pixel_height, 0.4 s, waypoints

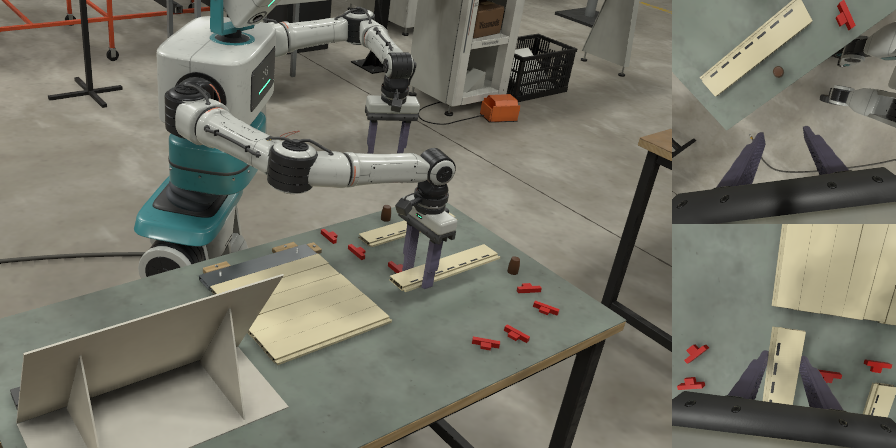R 252 934 1405, -1 100 0, -57 -1 82, 55. L 199 879 1869, -1 99 10, -99 0 -14, 68. Base. Camera 1006, 4 50 86, 100 -8 0

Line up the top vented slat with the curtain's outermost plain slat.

R424301044499500499489 B500500500
